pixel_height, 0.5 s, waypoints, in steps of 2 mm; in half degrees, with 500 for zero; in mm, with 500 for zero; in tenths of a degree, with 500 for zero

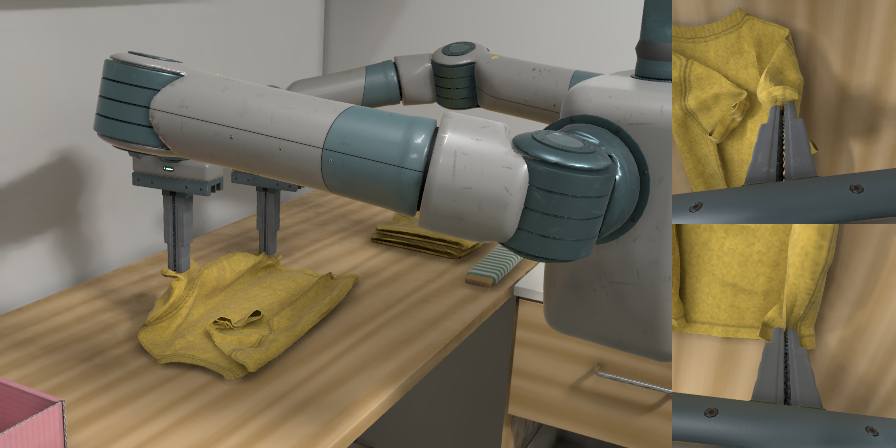R -107 525 1568, 0 100 0, -92 0 39, 2. L -222 462 1289, 0 100 0, -93 0 38, 3. Base. Camera 1372, 1 29 96, 100 -4 0

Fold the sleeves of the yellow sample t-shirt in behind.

R274247424500500500503 L189266453500489500497 B500500499
